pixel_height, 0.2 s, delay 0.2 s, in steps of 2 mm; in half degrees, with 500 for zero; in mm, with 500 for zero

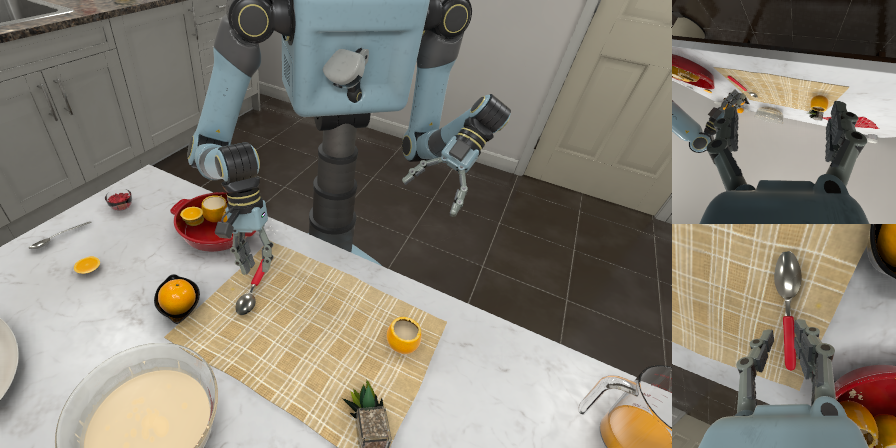R -124 646 601, 15 95 -27, -96 20 19, 29. L 242 538 730, -54 70 -47, 78 20 -59, 104. Camera 1454, 5 65 76, 100 -7 0

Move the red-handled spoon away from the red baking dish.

R256275391512498503500 L426198458
